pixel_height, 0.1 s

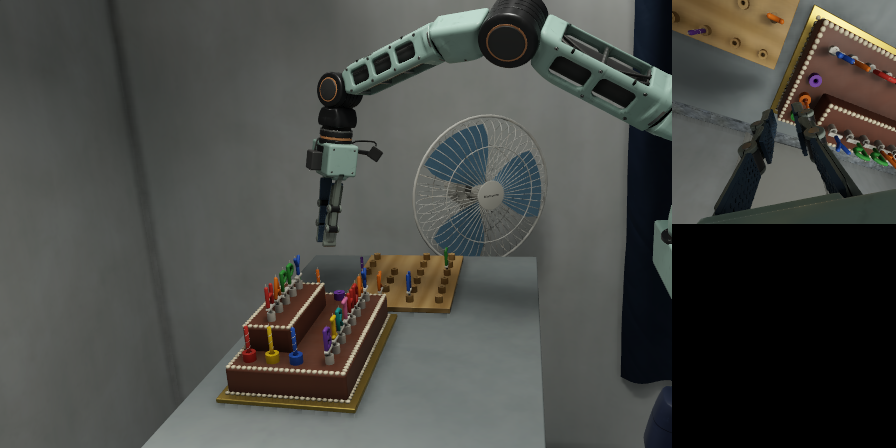R -50 365 1242, -18 98 -5, 37 2 -93, 24. Base. Camera 539, -2 27 96, 100 8 0

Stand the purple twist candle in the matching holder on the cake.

R332229172503482498500
